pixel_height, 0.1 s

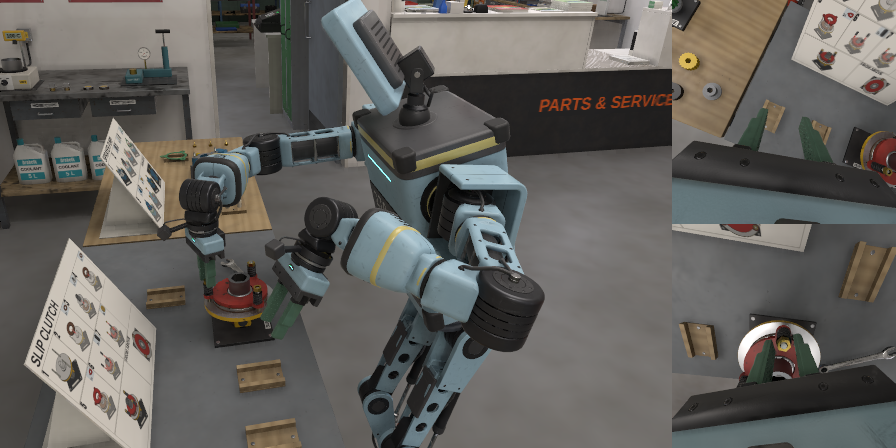R -283 714 1154, 0 100 0, -57 0 82, 27. L -95 601 829, -46 86 -22, -44 0 90, 45. Base. Camera 855, 1 44 90, 100 -2 0

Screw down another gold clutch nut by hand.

R206277141500447500500 L273322254
